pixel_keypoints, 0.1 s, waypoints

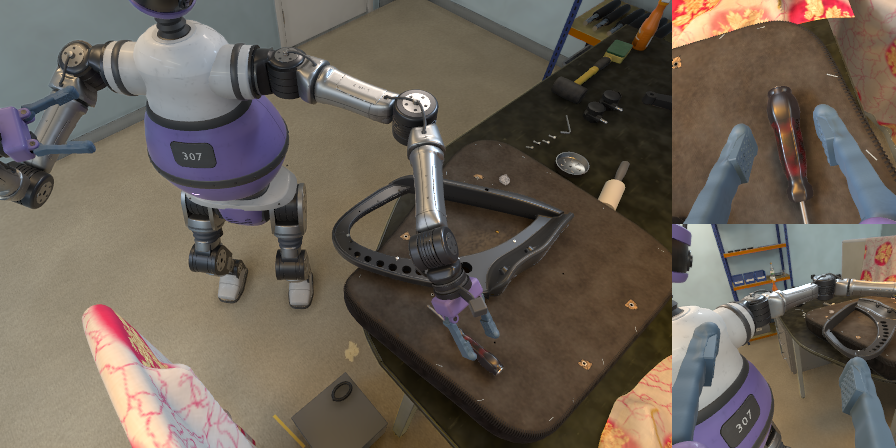R -473 -191 796, 91 -32 28, 37 91 -19, 100. L 273 222 825, 47 85 24, -78 52 -35, 50. Camera 983, -3 -59 -81

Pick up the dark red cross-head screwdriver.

R171369500 L614604521
